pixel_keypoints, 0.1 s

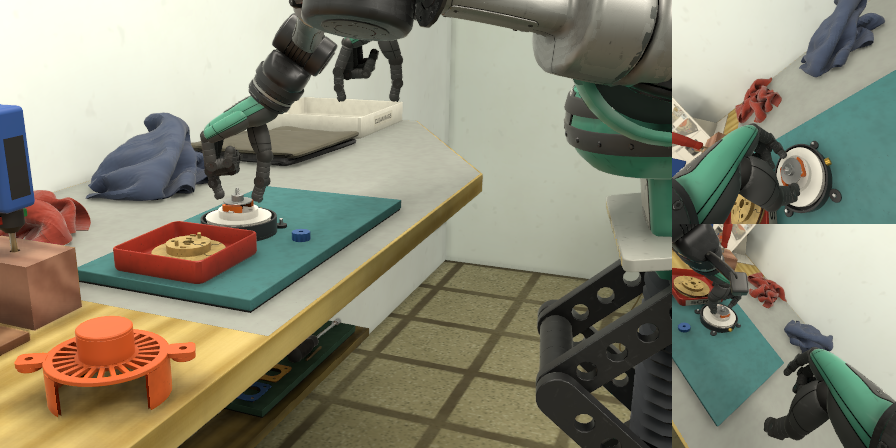R 49 -204 1246, 1 96 28, -100 -1 9, 44, tips 15 6 125, 15 87 125, 7 43 74, -10 40 66, -22 39 60. L -134 -45 1085, 0 96 27, 96 7 -28, 25, tips 15 -19 124, 15 -74 125, 6 -43 71, -10 -41 63, -21 -40 57. Base. Camera 339, -2 -96 -28

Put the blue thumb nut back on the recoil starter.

R530185500553303500509304500t500500500i500500500m500500500r500500500l500500500 L397296495417431495383428496t500503500i500496500m500500502r500500502l500500501 B500500500
